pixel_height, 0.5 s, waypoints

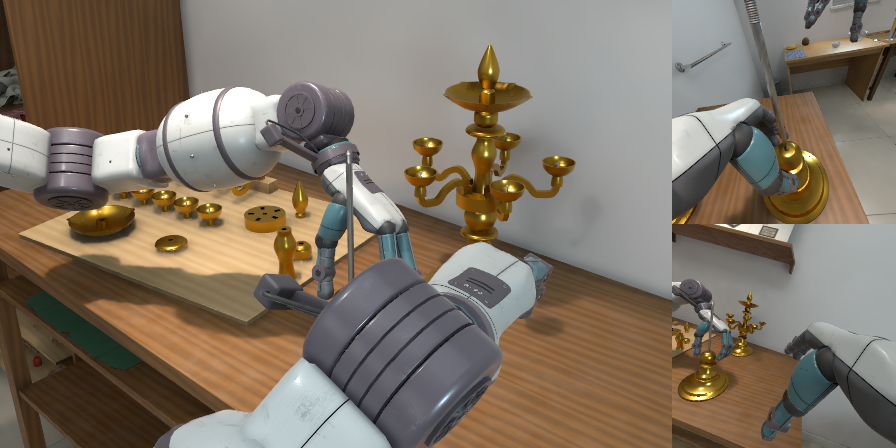R 95 386 566, 3 86 52, 65 -41 64, 119, tips 21 -14 152, 30 130 154, 6 130 155. L 11 522 902, -19 93 -32, -85 0 52, 63, tips 21 -16 153, 33 -100 155, 9 -99 155. Base. Camera 664, -1 42 91, 100 3 0

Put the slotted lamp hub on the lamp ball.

R460351277t500500500 L362230186500500500529t500515500i500485500m500484500 B500500500
